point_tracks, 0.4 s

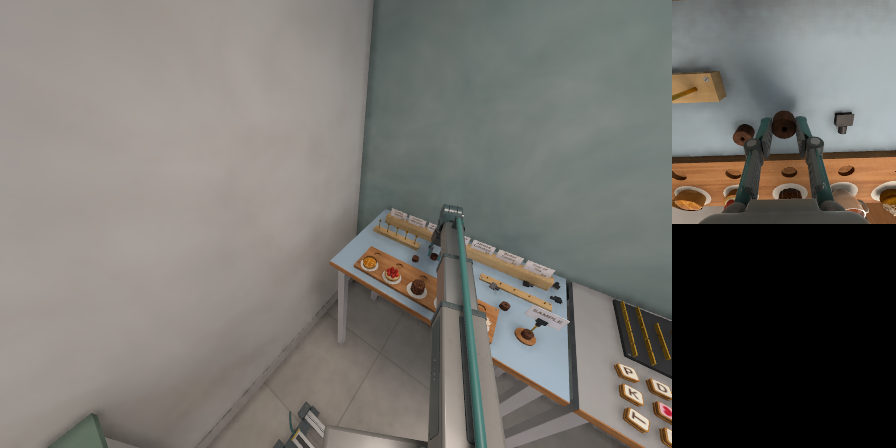R 450 140 1018, 0 78 62, 79 38 -48, 29. Base. Camera 795, 0 -78 -62
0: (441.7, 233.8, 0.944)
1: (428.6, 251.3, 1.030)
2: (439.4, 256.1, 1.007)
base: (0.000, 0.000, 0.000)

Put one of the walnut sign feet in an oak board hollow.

0: (433.5, 248.4, 0.869)
1: (421.0, 266.5, 0.953)
2: (430.7, 271.2, 0.933)
